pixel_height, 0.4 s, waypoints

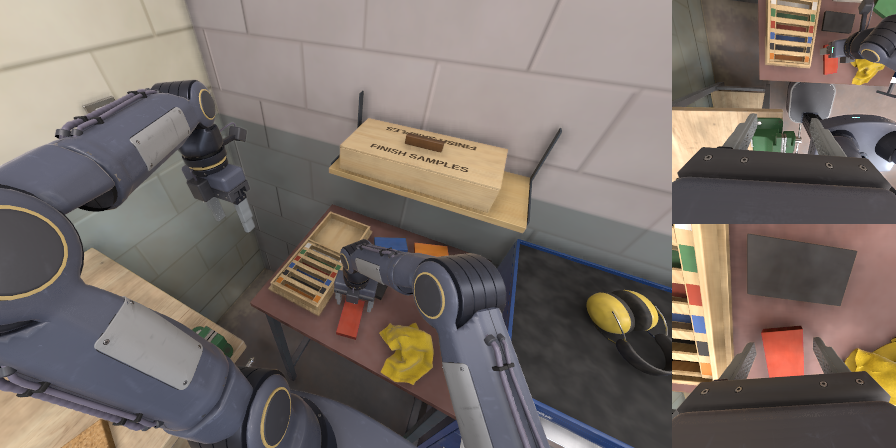R 55 748 419, 0 100 0, 96 0 -28, 81. L -209 391 407, 9 99 -6, 87 -11 -49, 75. Base. Camera 776, 0 70 71, 100 0 0

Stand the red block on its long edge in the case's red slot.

R353305011500501500460 L251232346487503480465 B501501500
